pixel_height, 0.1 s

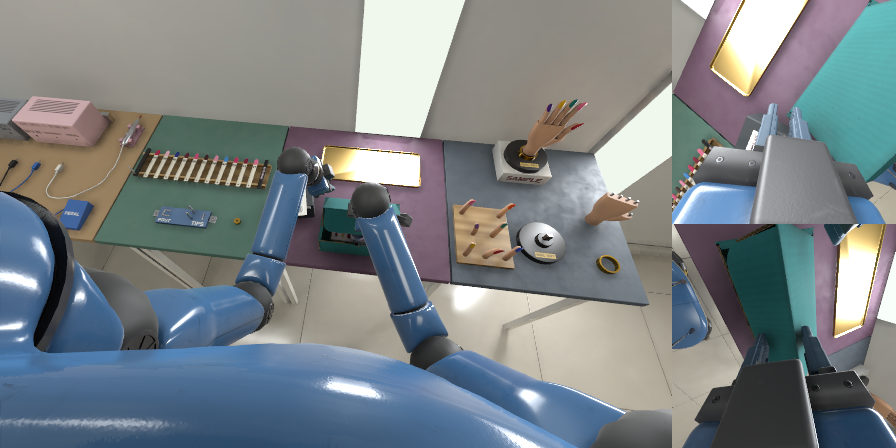R 79 714 413, 5 93 37, 11 -37 92, 49. L -24 732 536, 30 87 39, 31 29 -90, 20. Base. Camera 883, 0 88 48, 100 0 0

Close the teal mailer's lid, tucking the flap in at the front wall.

R364217168500500500499 L342180134490524504500 B500500500
